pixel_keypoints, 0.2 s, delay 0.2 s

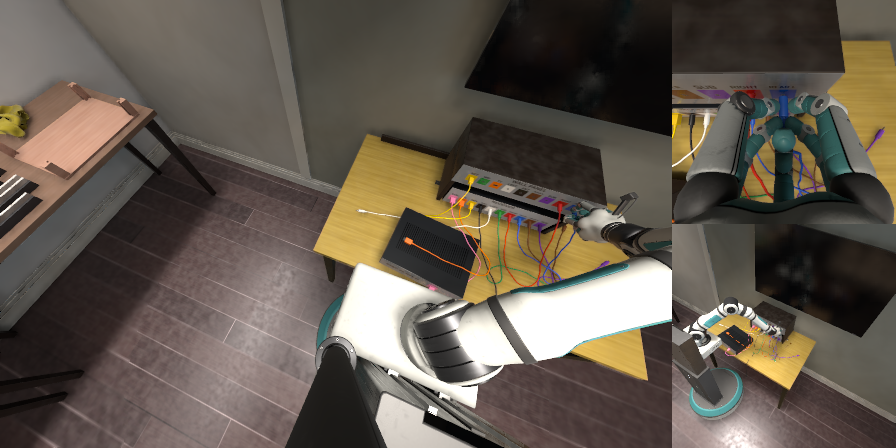R 817 -25 763, 27 -31 91, 33 92 21, 18, tips 0 -22 146, 21 -7 147, 4 8 143, 12 -17 93, -9 -2 143. Base. Camera 1638, 0 -42 -91

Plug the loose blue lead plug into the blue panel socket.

R767495504737474505739485502t500500500i500500500m491487490r500500501l515505490 B500500500
